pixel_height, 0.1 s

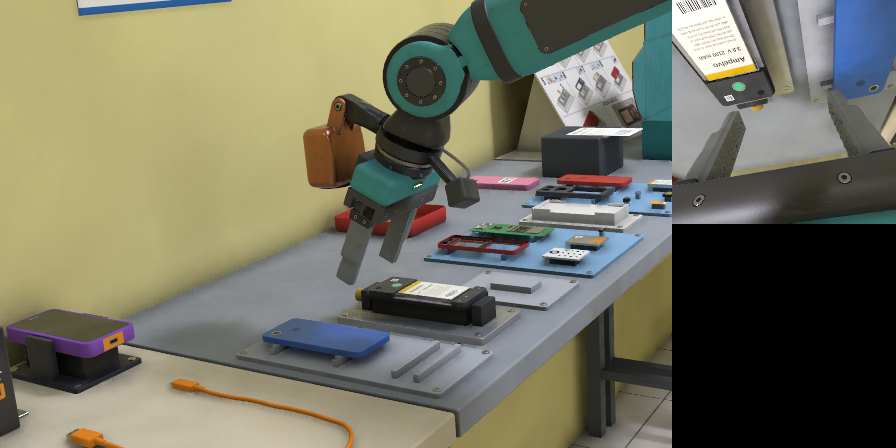R 12 291 1009, -34 91 24, -58 0 -82, 74. Base. Camera 367, -2 24 97, 100 9 0

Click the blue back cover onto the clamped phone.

R342275073500500500500 B500500500
